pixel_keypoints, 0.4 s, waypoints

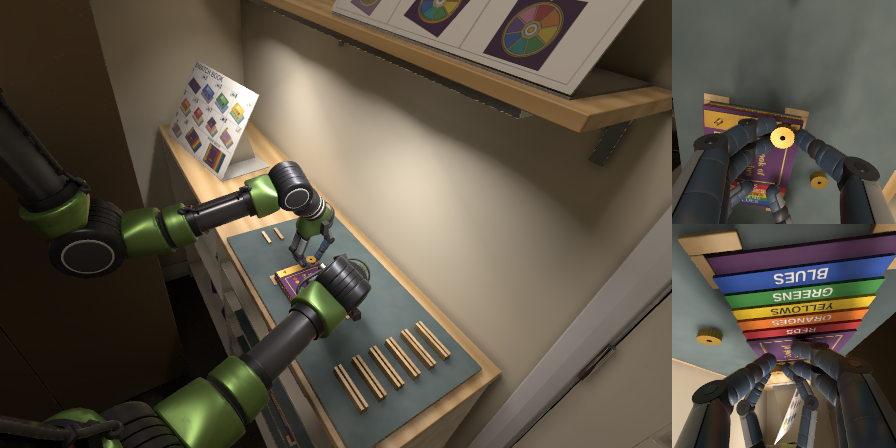R -30 128 799, -44 20 88, -84 25 -48, 15, tips 0 -16 145, 12 16 146, -12 16 147. L -60 82 859, -12 79 60, 79 -30 54, 18, tips 0 19 145, 12 -16 146, -12 -17 146. Camera 1527, 11 -79 -61

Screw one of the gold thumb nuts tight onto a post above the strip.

R509580503493580504477589500t500500500i500501502m500500500 L478490501476540509473559490t500500500i500499500m500499500
